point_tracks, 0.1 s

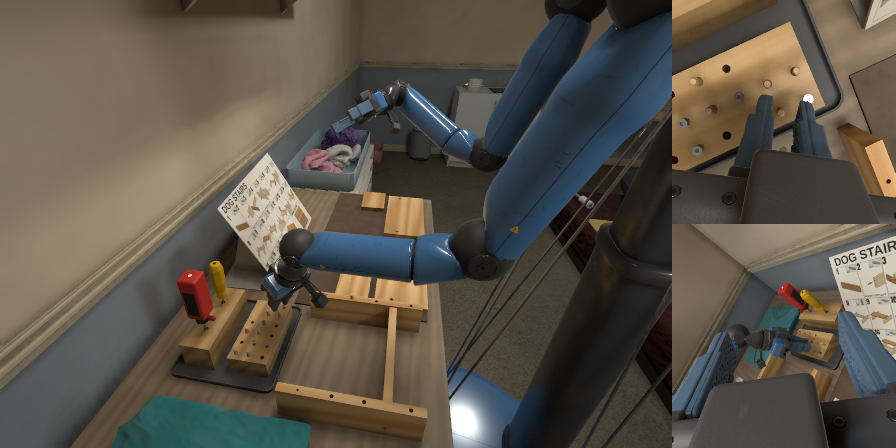R 23 -279 927, -75 51 -43, -43 12 89, 86. L -137 184 810, -30 62 73, 71 -37 60, 20. Base. Camera 681, 0 -85 -52
0: (374.1, 104.7, 0.979)
1: (352.6, 112.7, 0.880)
2: (334.9, 127.7, 0.974)
10: (287.3, 274.7, 0.723)
11: (284.2, 296.2, 0.822)
12: (270.5, 304.6, 0.798)
base: (0.000, 0.000, 0.000)

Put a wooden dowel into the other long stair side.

0: (373.9, 104.8, 0.979)
1: (352.4, 112.8, 0.880)
2: (334.7, 127.8, 0.974)
10: (287.6, 278.5, 0.729)
11: (284.4, 299.3, 0.828)
12: (270.9, 307.8, 0.804)
